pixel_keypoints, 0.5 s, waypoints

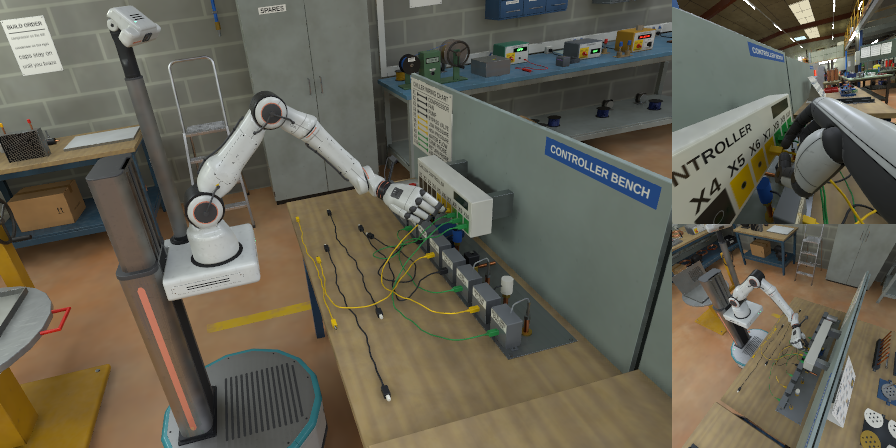R 350 -37 1511, 86 47 20, 17 10 -98, 0, tips 20 50 155, 26 79 157, 9 64 89, -14 61 80, -31 59 73. Base. Camera 912, -11 -88 -47

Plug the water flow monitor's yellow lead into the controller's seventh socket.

R575456500604481503607482496t500498500i500502500m500500500r500500500l501500500 B500500500
